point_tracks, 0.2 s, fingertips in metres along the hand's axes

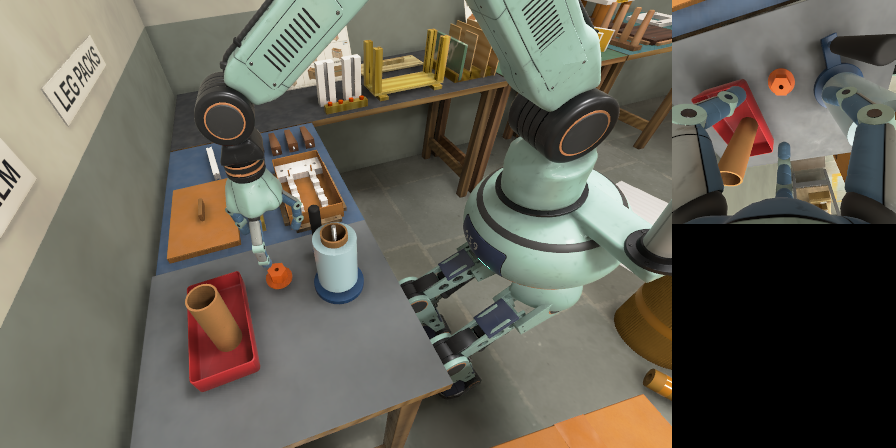R -126 25 600, 7 70 71, 90 27 -35, 95, tips 0 -55 146, 48 28 147, -48 28 147. Base. Camera 578, -7 -70 -71
0: (251.0, 186.0, 0.515)
1: (243.2, 227.9, 0.620)
2: (293.7, 245.2, 0.580)
3 thumb: (0.000, -0.055, 0.146)
4 index: (0.048, 0.028, 0.147)
5 middle: (-0.048, 0.028, 0.147)
base: (0.000, 0.000, 0.000)

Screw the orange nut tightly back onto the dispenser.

0: (251.2, 193.1, 0.527)
1: (242.8, 233.2, 0.632)
2: (292.7, 250.6, 0.592)
4 index: (0.048, 0.028, 0.146)
